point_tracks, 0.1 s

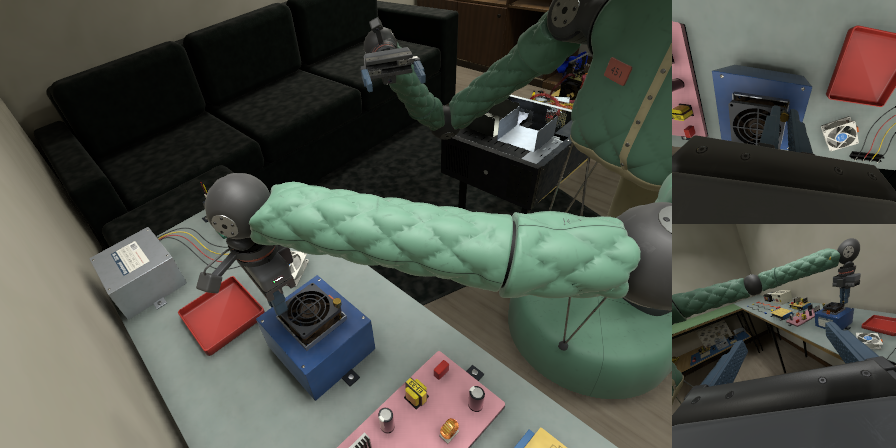R 136 -325 955, 9 70 -71, -99 15 2, 110. L -98 131 697, 15 74 65, -58 -47 67, 12. Camera 670, -15 -75 -65
0: (385.4, 58.4, 1.040)
1: (423.0, 75.8, 0.954)
2: (366.5, 84.9, 0.956)
10: (256.2, 251.2, 0.618)
11: (271.3, 296.0, 0.707)
12: (280.6, 307.6, 0.686)

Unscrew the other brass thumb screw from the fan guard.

0: (385.3, 58.4, 1.041)
1: (423.0, 75.8, 0.954)
2: (366.5, 84.9, 0.957)
10: (256.4, 250.8, 0.619)
11: (271.1, 300.0, 0.701)
12: (281.0, 303.4, 0.692)
